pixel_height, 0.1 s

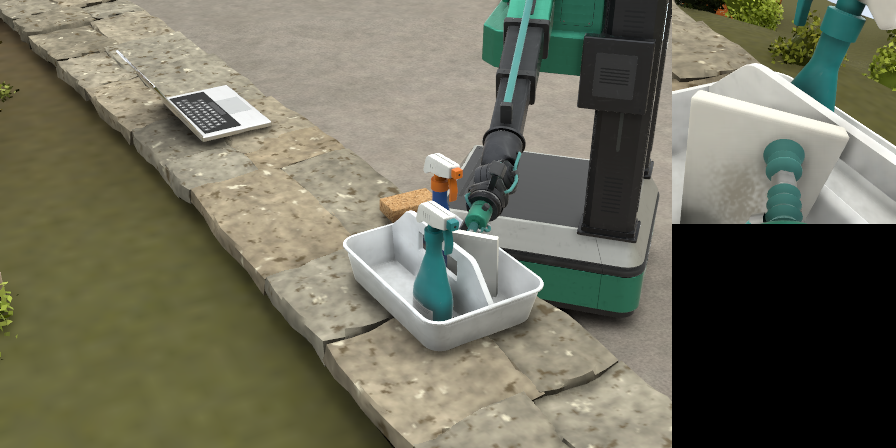R 202 871 1452, -38 14 -91, -82 -50 27, 0. Camera 984, -1 50 87, 100 3 0

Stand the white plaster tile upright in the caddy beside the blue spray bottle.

R466242109500500500540
